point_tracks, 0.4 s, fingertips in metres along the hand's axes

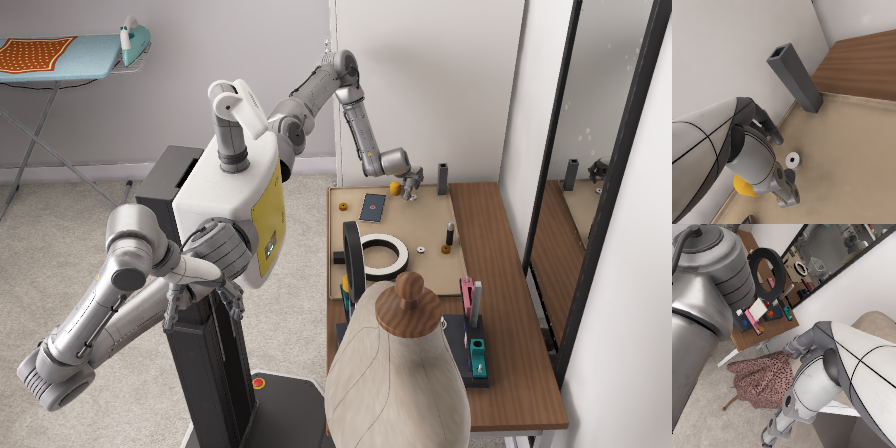R -246 166 1264, -5 88 48, 88 -19 43, 104, tips 9 -10 133, 25 112 135, 7 113 135, -11 113 131. L 263 -106 2380, 5 74 67, -49 60 -63, 23, tips 15 -23 122, 17 -78 123, 7 -47 80, -11 -43 71. Base. Camera 1515, -4 -76 -65
0: (196.5, 258.2, 1.207)
1: (166.0, 323.1, 1.237)
2: (231.8, 306.4, 1.291)
3 thumb: (0.009, -0.010, 0.133)
4 index: (0.025, 0.112, 0.135)
5 middle: (0.007, 0.113, 0.135)
6 ring: (-0.011, 0.113, 0.131)
10: (412.9, 164.0, 2.299)
11: (409.2, 195.7, 2.366)
12: (414.5, 188.4, 2.393)
13 thumb: (0.015, -0.023, 0.122)
14 index: (0.017, -0.078, 0.123)
15 middle: (0.007, -0.047, 0.080)
16 ring: (-0.011, -0.043, 0.071)
base: (0.000, 0.000, 0.000)

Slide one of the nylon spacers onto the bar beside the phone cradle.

0: (196.4, 258.3, 1.207)
1: (165.9, 323.2, 1.237)
2: (231.7, 306.4, 1.291)
10: (412.8, 168.9, 2.312)
11: (409.3, 200.2, 2.379)
12: (414.5, 193.0, 2.406)
13 thumb: (0.015, -0.024, 0.122)
14 index: (0.017, -0.078, 0.124)
15 middle: (0.006, -0.047, 0.081)
